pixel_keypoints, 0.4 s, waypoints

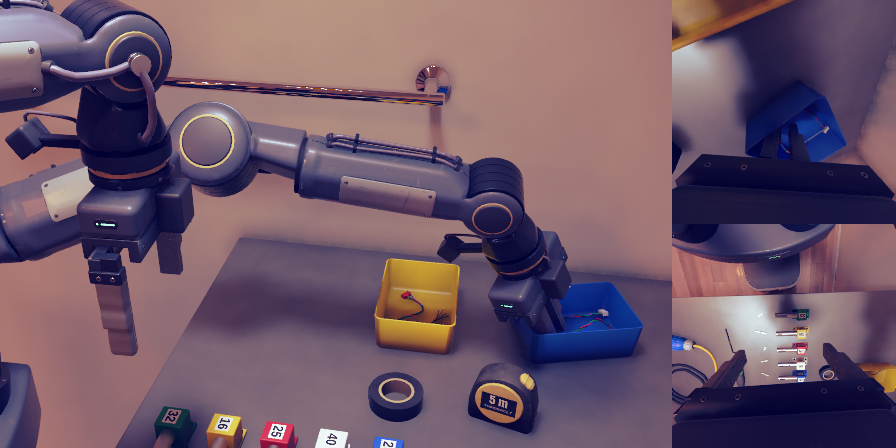R -164 65 681, 0 87 50, 14 -49 86, 110. L 271 131 972, 44 72 53, 50 -69 52, 13. Camera 629, 0 -87 -50

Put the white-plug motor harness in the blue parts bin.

R295425500286676500337549500 L667503464704591469694624465
